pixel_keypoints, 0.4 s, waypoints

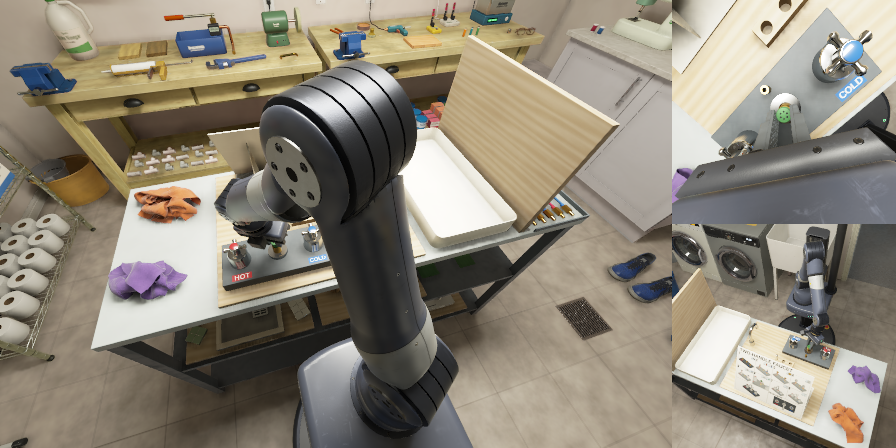R -160 44 707, 7 38 92, 97 18 -15, 19. Base. Head -17 52. Camera 682, 0 -62 -79

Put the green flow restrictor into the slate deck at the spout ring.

R423502513433526510444529512 B501500500 E501500
